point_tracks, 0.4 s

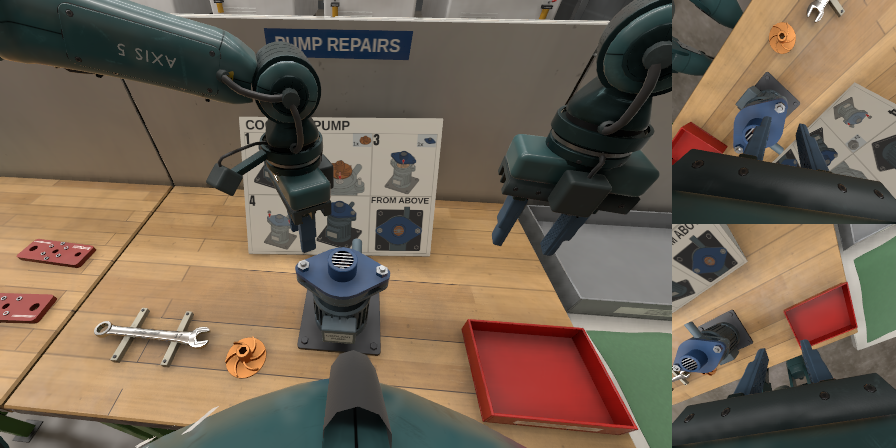R 231 18 357, 0 72 70, 96 20 -21, 46. L -49 13 428, 0 72 70, -43 -63 65, 36. Base. Head 3 45. Camera 531, 0 -71 -70
0: (581.6, 150.3, 0.273)
1: (495.0, 232.0, 0.364)
2: (553.7, 243.2, 0.350)
10: (293.1, 161.4, 0.345)
11: (295.0, 220.2, 0.446)
12: (308.3, 244.8, 0.410)
base: (0.000, 0.000, 0.000)
head: (0.050, 0.780)

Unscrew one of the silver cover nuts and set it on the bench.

0: (548.1, 194.0, 0.314)
1: (486.8, 250.0, 0.415)
2: (522.4, 277.9, 0.380)
10: (293.1, 161.5, 0.344)
11: (294.9, 220.3, 0.446)
12: (308.3, 244.9, 0.410)
head: (0.049, 0.779)
